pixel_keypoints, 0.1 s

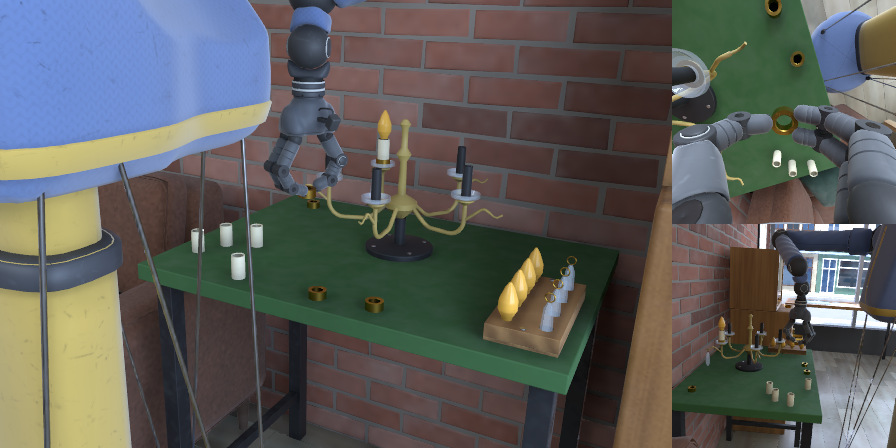R -54 -62 1260, -2 95 32, -82 16 -55, 24, tips 0 -25 158, 15 21 160, -15 21 160. Base. Camera 520, 2 -95 -32

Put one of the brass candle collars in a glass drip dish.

R488317497493411493481414500t500504498i500496499m500496498 B500500500
